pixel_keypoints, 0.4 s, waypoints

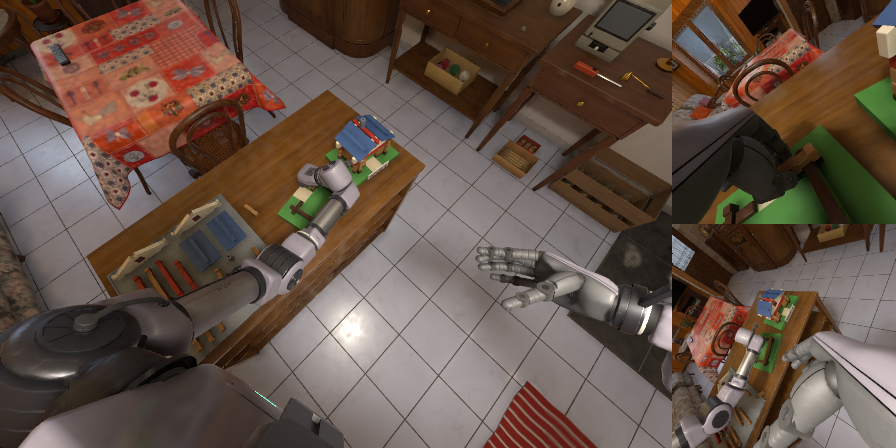R 270 89 405, -94 15 30, 18 -52 83, 96, tips 15 -12 123, 26 105 124, 5 106 125, -16 106 122, -40 102 103. L -85 -151 899, -6 33 94, 79 59 -16, 8, tips 15 -34 124, 21 -58 125, 5 -57 125, -12 -43 56, -28 -40 51. Base. Head 30 69. Camera 838, 0 -36 -93

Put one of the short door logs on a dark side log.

R746567501t500500500r500500500 L475413505478441505475437503t503474489i499513495m500512494r500500500l500500500 B500500500
